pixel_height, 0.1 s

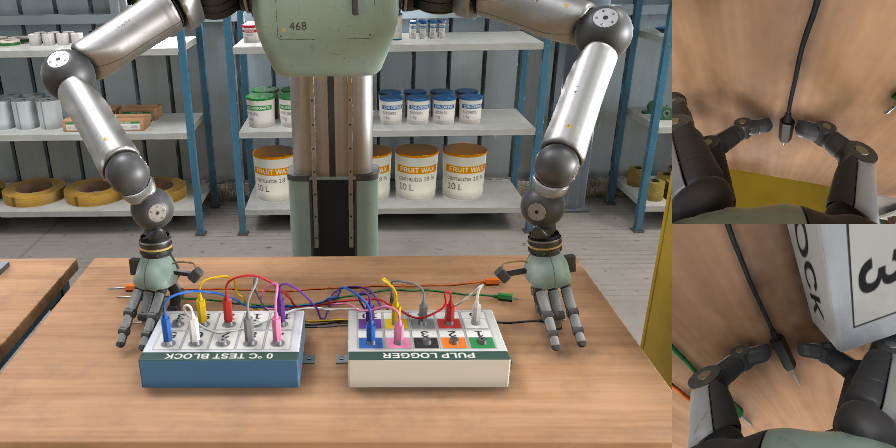R -343 669 1130, -1 100 -9, -30 -9 -95, 27, tips 0 -23 128, 23 103 129, 0 22 130, -23 103 129. L 389 669 1114, 12 99 -9, -5 9 99, 23, tips 0 21 128, 23 -102 130, 0 -20 131, -23 -101 131. Base. Camera 671, -1 38 92, 100 2 0

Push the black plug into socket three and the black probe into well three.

R163326000500500500491t500505501i500500500m500495500r500500500 L548323001500500500491t500496501i500501500m500505500r500497497
